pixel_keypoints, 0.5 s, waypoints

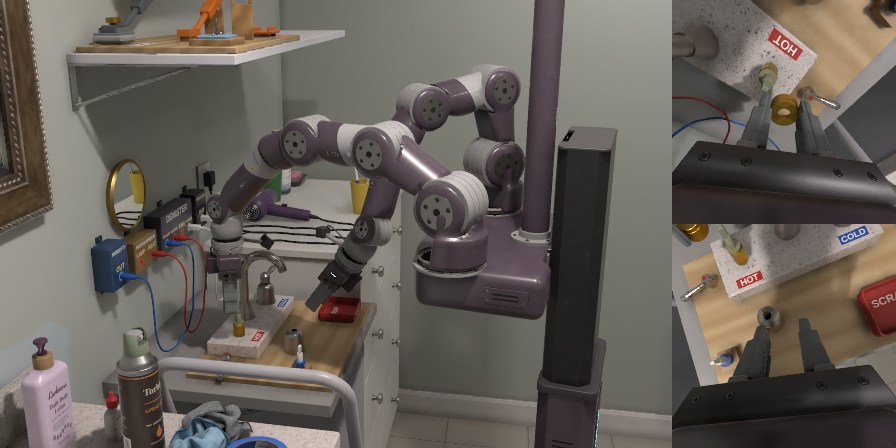R -42 169 1707, -53 70 48, 42 -27 87, 36. L -232 175 1689, 1 96 29, 19 29 -94, 31. Base. Camera 782, -1 -96 -29

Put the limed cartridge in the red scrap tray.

R445561503411620504424607503 L367565440368649449373643433 B500500500
